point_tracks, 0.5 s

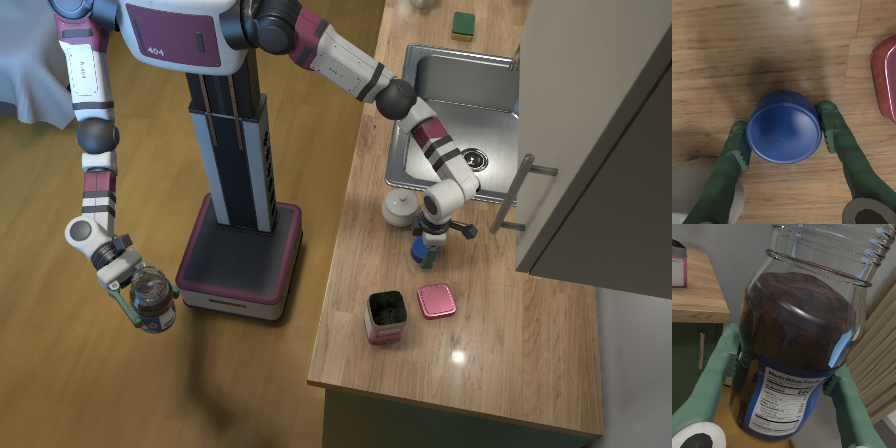R -355 159 1174, 73 65 -20, -65 57 -50, 75. L 211 59 1414, -4 53 85, 2 85 -53, 64. Camera 2162, 3 -52 -85
0: (114.2, 263.3, 1.198)
1: (173.1, 289.2, 1.198)
2: (134.4, 319.9, 1.150)
10: (433.3, 221.0, 1.312)
11: (426.1, 263.7, 1.392)
12: (422.6, 232.6, 1.436)

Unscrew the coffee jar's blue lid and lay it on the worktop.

0: (114.0, 263.0, 1.198)
1: (171.2, 290.3, 1.195)
2: (136.2, 318.0, 1.152)
10: (432.3, 222.2, 1.314)
11: (425.0, 262.9, 1.397)
12: (422.0, 235.3, 1.436)
